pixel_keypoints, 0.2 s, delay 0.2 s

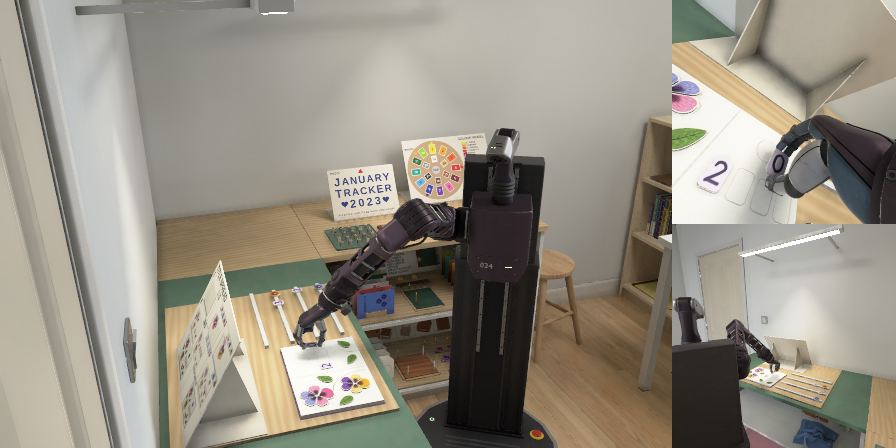R -68 328 1695, 1 94 34, -99 5 -10, 31, tips 13 17 105, 20 61 105, 5 61 105, -8 34 53, -18 33 47. Base. Camera 1819, -3 -92 -39

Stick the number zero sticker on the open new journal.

R485632496493690497480693496t500503499i500499499m500499500r500500500l500500500 B500500500
